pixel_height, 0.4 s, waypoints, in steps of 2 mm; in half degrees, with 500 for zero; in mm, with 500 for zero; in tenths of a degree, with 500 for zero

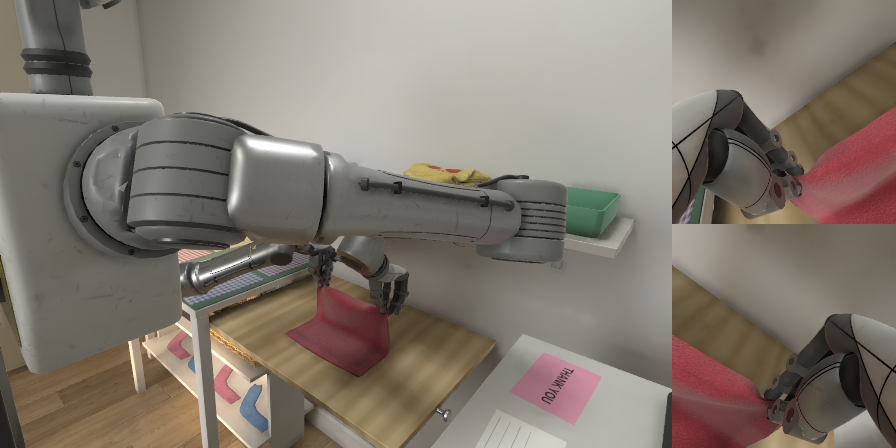R 132 452 827, 9 99 10, 66 -14 74, 0, tips 17 39 133, 26 52 135, 5 50 134, -11 51 131. L -23 451 960, 9 99 10, -66 14 -74, 0, tips 17 -39 134, 26 -52 135, 8 -52 136, -12 -51 131. Base. Camera 1299, 1 29 96, 100 -2 0

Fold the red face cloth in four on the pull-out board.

R382315413497500502500t505536481i493478488m501489494r500500500 L319288414497500502500t505462481i493522489m497512493 B500500500
